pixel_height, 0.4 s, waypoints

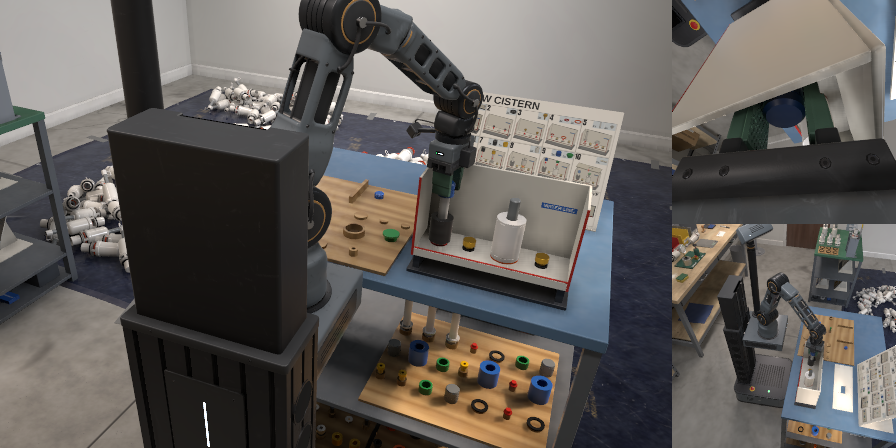R 247 510 1102, 1 100 0, 61 -1 79, 33. Base. Camera 701, 2 48 88, 100 -3 0

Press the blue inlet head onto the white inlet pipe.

R444192175500500500489 B500500500
